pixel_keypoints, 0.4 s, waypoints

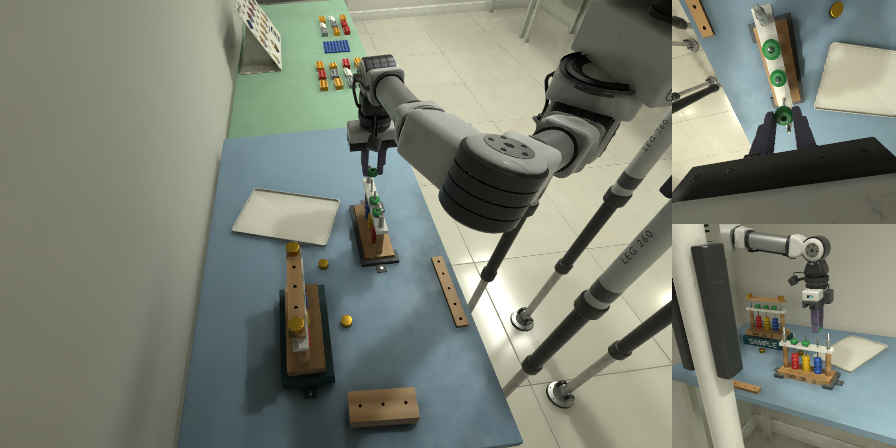R 84 -126 828, 4 66 75, -99 11 -5, 24. Base. Camera 1521, -4 -67 -75

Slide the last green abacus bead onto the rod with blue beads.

R538361519543425516527427517 B499500500
